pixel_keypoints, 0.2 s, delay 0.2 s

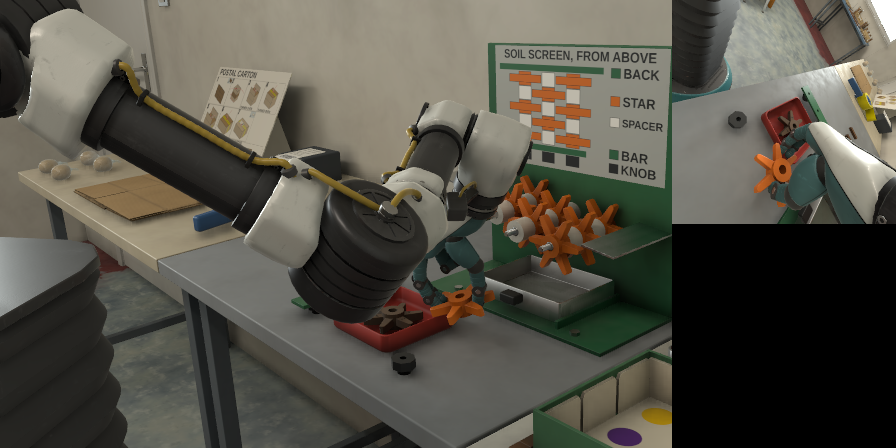R 161 99 1019, 32 89 32, -80 8 59, 40, tips 15 19 124, 23 74 125, 7 75 125, -10 43 56, -22 42 51. Base. Camera 480, -8 -95 -30

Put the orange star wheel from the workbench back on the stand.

R558484524628553541602575527t501520496i500490498m499489497r500500500l500500500 B500500500
